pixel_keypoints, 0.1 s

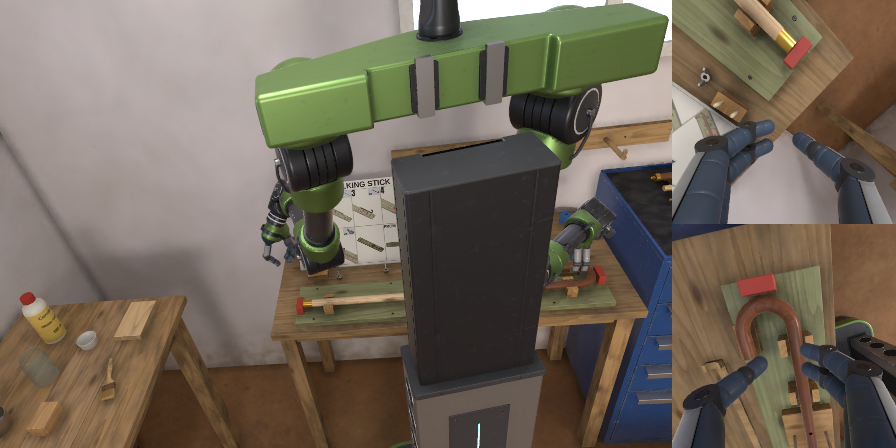R 704 113 1442, 15 79 59, -13 61 -78, 35, tips 0 -27 145, 12 26 146, -12 26 146. L -174 116 1590, 13 80 59, -83 41 -37, 19, tips 0 18 145, 12 -18 146, -12 -18 146. Base. Camera 1171, -15 -79 -60

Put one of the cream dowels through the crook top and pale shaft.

R742508500734545503739567498t500500500i500501500m500500500 L450504511453550513461545508t500499500i500501500m500501500 B500500500
